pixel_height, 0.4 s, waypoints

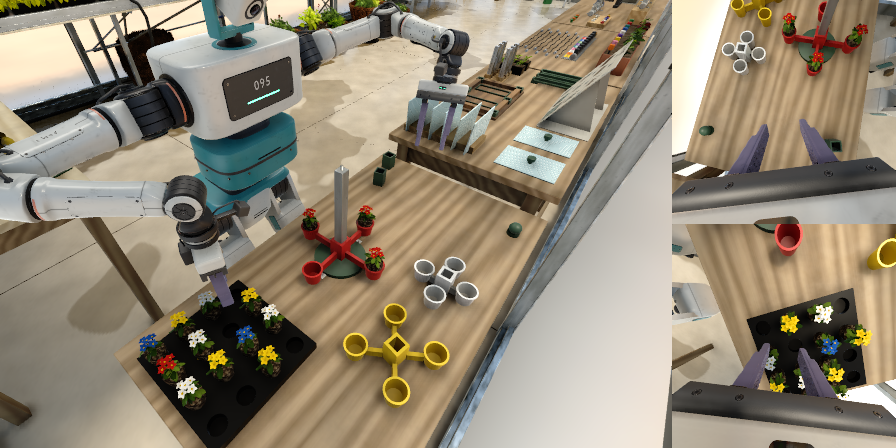R -245 615 435, 1 100 1, 44 0 -90, 53. L 274 510 870, -12 94 -32, -94 0 34, 58. Base. Camera 749, 0 69 72, 100 0 0

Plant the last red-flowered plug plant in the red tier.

R160352127499540501500 L429143240500500500500 B500500500
